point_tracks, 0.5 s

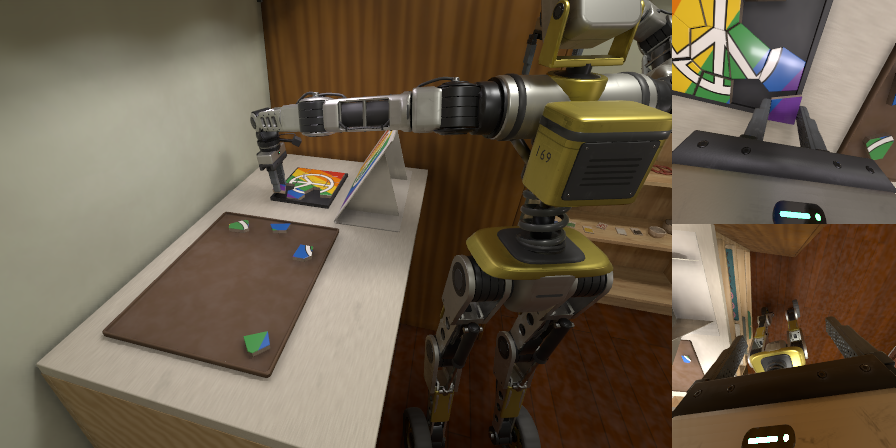R 558 -404 958, 0 84 54, 100 -3 5, 110. L -180 -125 1166, 15 85 50, -24 53 -82, 37. Base. Camera 1441, 0 -84 -54
0: (563.0, 16.6, 0.893)
1: (523.5, 69.4, 0.955)
2: (571.5, 68.7, 0.961)
10: (269.7, 148.0, 1.105)
11: (275.4, 187.8, 1.143)
12: (281.9, 179.9, 1.189)
base: (0.000, 0.000, 0.000)

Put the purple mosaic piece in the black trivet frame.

10: (271.1, 149.4, 1.113)
11: (276.8, 188.3, 1.154)
12: (282.9, 181.9, 1.192)
